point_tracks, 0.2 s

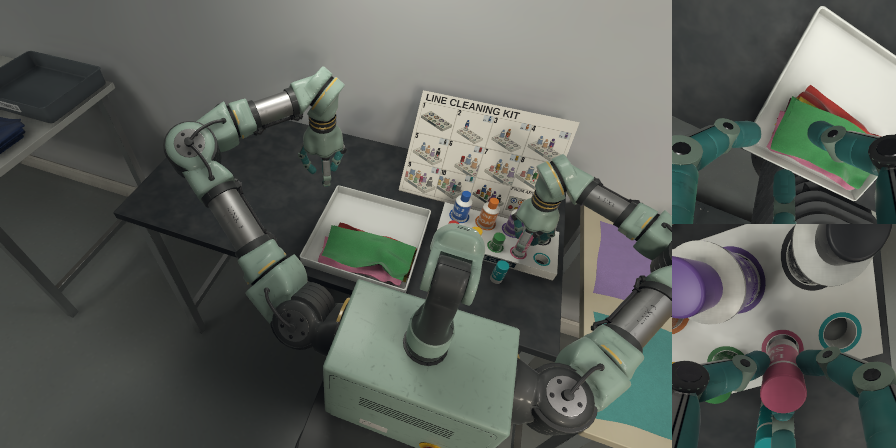R 487 44 1099, 5 61 79, 39 71 -58, 24, tips 0 -21 145, 17 9 146, -18 9 146. L -30 -128 1053, -1 59 81, 78 -51 38, 42, tips 0 29 147, 25 -14 146, -25 -14 147. Base. Camera 946, 0 -65 -76
0: (539.2, 210.2, 1.004)
1: (518.6, 233.7, 1.111)
2: (529.6, 246.4, 1.086)
3: (0.000, -0.021, 0.145)
4: (0.017, 0.009, 0.146)
5: (-0.018, 0.009, 0.146)
10: (322.0, 134.2, 0.956)
11: (332.6, 165.5, 1.065)
12: (313.0, 176.9, 1.041)
13: (0.000, 0.029, 0.147)
14: (0.025, -0.014, 0.146)
15: (-0.025, -0.014, 0.147)
base: (0.000, 0.000, 0.000)

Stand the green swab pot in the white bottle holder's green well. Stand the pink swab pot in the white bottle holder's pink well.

0: (539.2, 210.8, 1.005)
1: (520.3, 236.2, 1.109)
2: (527.5, 244.5, 1.092)
3: (-0.001, -0.006, 0.138)
4: (0.006, 0.000, 0.140)
5: (-0.004, -0.002, 0.138)
10: (321.9, 134.2, 0.956)
11: (332.6, 165.5, 1.065)
12: (312.9, 176.9, 1.041)
